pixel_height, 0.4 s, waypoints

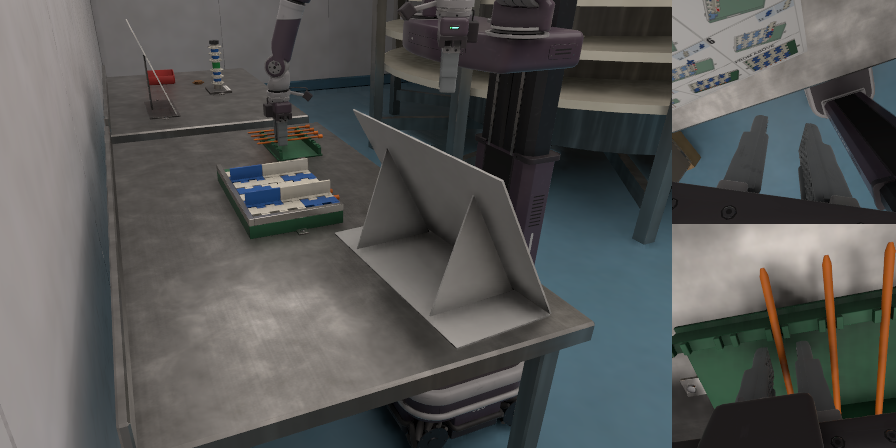R -168 487 1565, 1 100 0, -38 0 93, 23. L 215 208 1033, 0 100 1, 13 -1 99, 30. Base. Camera 520, 0 44 90, 100 0 0

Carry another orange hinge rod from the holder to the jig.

R280140032500500500477 L446083312500500500500 B500500500
